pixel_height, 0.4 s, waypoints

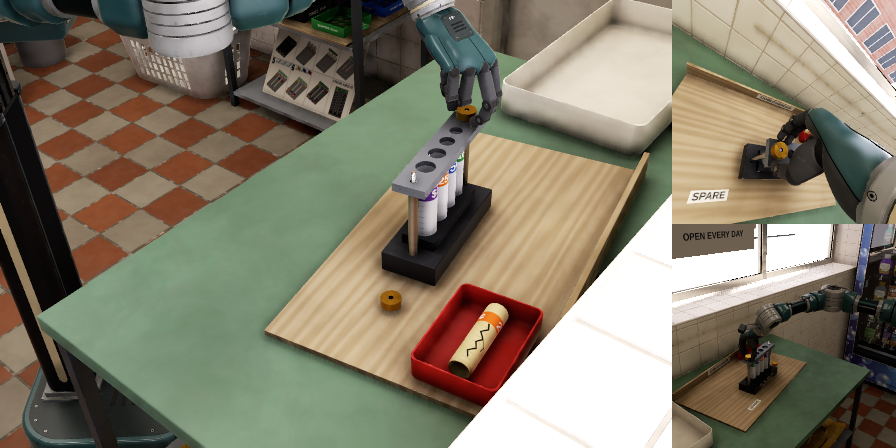R 149 571 978, -2 100 -1, 62 0 -78, 33, tips 14 23 124, 23 71 125, 6 71 125, -10 40 63, -22 39 58. Base. Camera 748, -3 61 79, 100 5 0

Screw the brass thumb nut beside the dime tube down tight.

R466108177502397501499t500500500i501500500m500500500r500500502l501500502 B500500500
